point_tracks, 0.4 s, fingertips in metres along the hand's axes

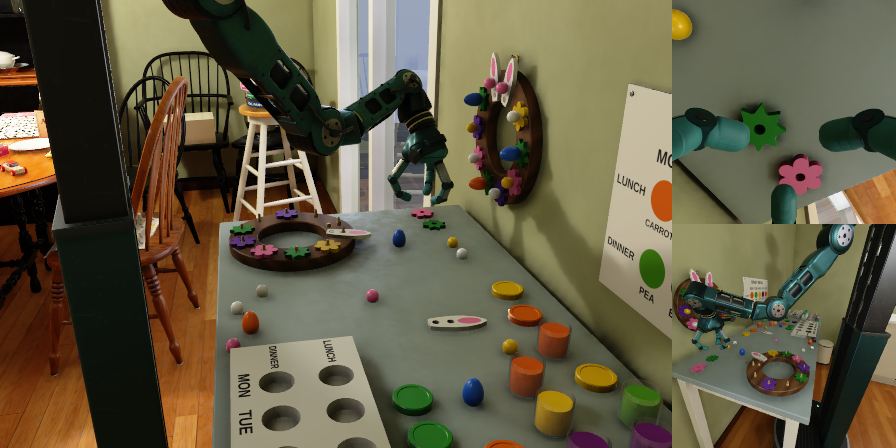R 190 -54 1356, 1 93 37, -62 -28 73, 51, tips 0 -33 139, 29 17 138, -29 17 139. Base. Camera 521, -2 -93 -37
0: (424.2, 144.9, 1.312)
1: (433.9, 202.6, 1.330)
2: (410.3, 194.5, 1.382)
3 thumb: (0.000, -0.033, 0.139)
4 index: (0.029, 0.017, 0.138)
5 middle: (-0.029, 0.017, 0.139)
base: (0.000, 0.000, 0.000)

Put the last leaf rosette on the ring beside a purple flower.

0: (437.1, 154.3, 1.327)
1: (444.2, 211.9, 1.341)
2: (425.9, 202.3, 1.401)
4 index: (0.030, 0.017, 0.139)
5 middle: (-0.030, 0.016, 0.139)
